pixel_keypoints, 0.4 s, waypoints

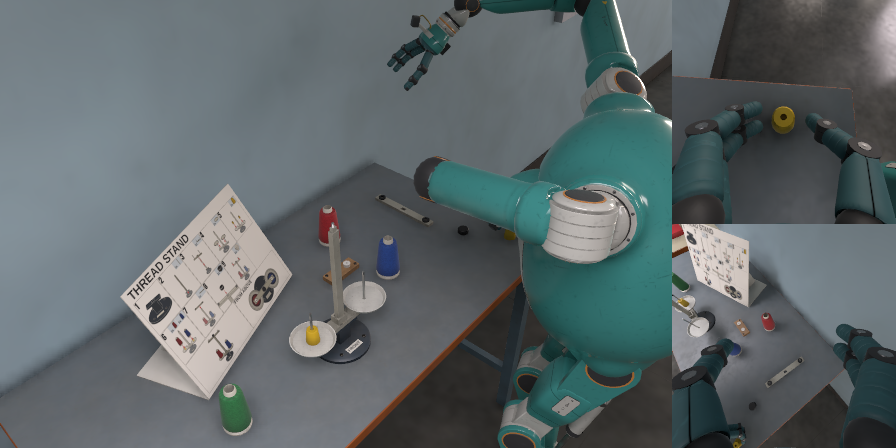R 169 -385 1559, -66 67 34, -19 -59 78, 114, tips 0 -66 146, 12 65 147, -12 65 146. L 480 9 1670, 47 29 83, 74 39 -55, 48, tips 0 33 146, 12 -32 147, -12 -32 146. Base. Camera 1088, -5 -79 -61

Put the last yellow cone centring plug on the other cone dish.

R598222500572292498557260502t500499500i500500500m500500500 L661491505681516506662502503t500500500i500500500m500500500 B500500500
